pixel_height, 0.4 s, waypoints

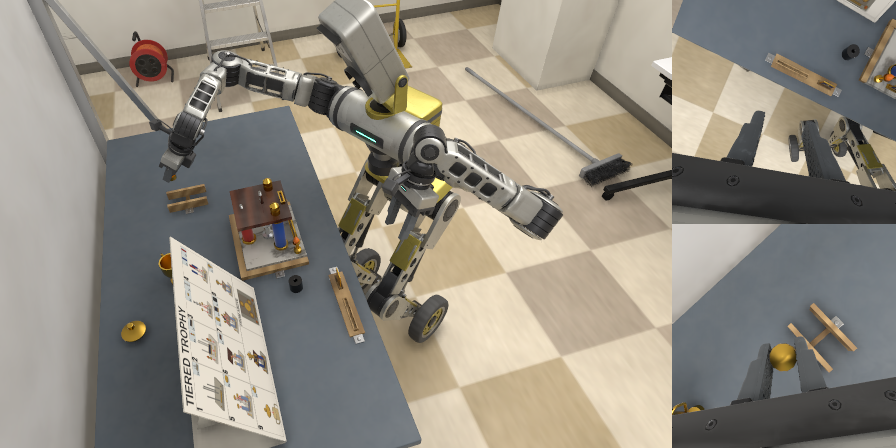R -507 935 1086, -49 86 12, 24 1 97, 24. L 104 813 748, -26 95 -14, -48 0 88, 42. Base. Camera 1106, -3 73 68, 100 4 0

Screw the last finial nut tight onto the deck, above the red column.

R206182195500500499476 L396226293 B500500500
